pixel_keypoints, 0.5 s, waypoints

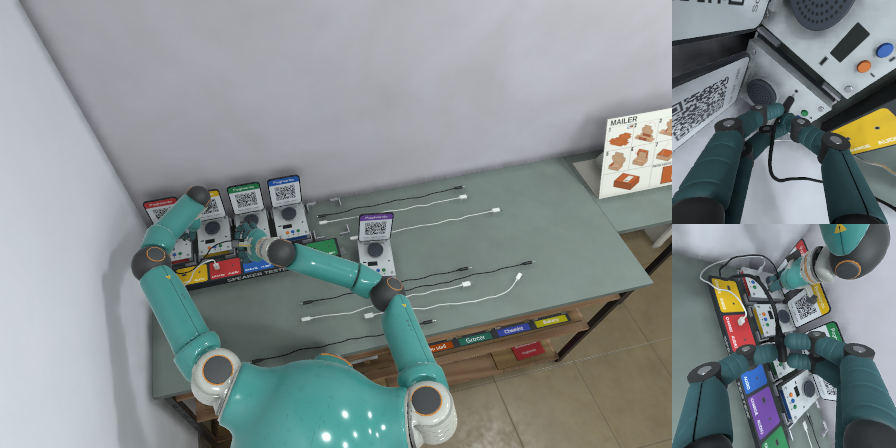R -285 45 1391, -62 -12 78, 11 -99 -7, 6, tips 0 -14 129, 12 8 131, -12 10 130. L -512 34 1573, -45 48 76, 63 77 -11, 0, tips 0 5 145, 12 -8 147, -12 -1 146. Base. Camera 1388, -1 -59 -80

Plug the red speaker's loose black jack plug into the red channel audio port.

R423531500403526499403517500t500504498i500496498m500497498 L355490503349519503346512503t500493497i500507497m500504498 B500500500
